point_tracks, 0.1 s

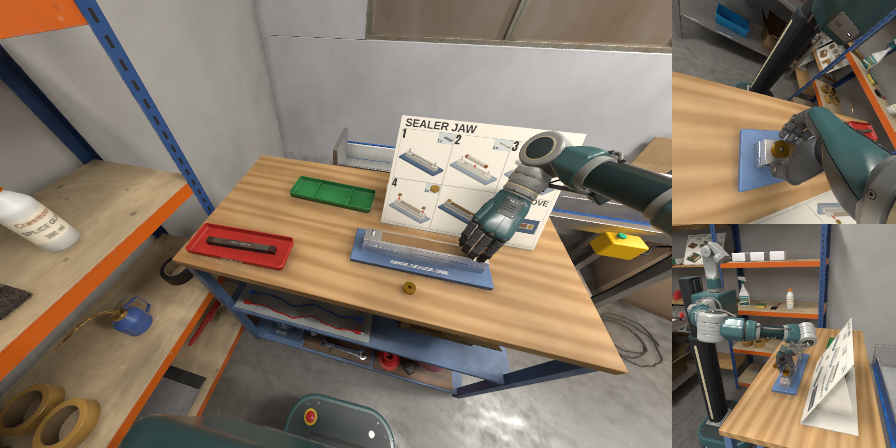R 343 59 524, 0 65 76, -70 54 -46, 39, tips 15 19 124, 21 74 125, 3 74 125, -13 75 122, -27 76 109. Base. Camera 519, 0 -66 -75
0: (513.6, 213.3, 0.433)
1: (487.2, 241.2, 0.538)
2: (477.1, 256.2, 0.510)
3: (0.015, 0.019, 0.124)
4: (0.021, 0.074, 0.125)
5: (0.003, 0.074, 0.125)
6: (-0.013, 0.075, 0.122)
7: (-0.027, 0.076, 0.109)
base: (0.000, 0.000, 0.000)

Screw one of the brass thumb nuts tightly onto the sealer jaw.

0: (512.8, 212.8, 0.434)
1: (483.2, 239.2, 0.542)
2: (481.9, 258.3, 0.507)
3: (0.015, 0.020, 0.124)
4: (0.021, 0.073, 0.125)
6: (-0.013, 0.074, 0.122)
7: (-0.027, 0.077, 0.109)
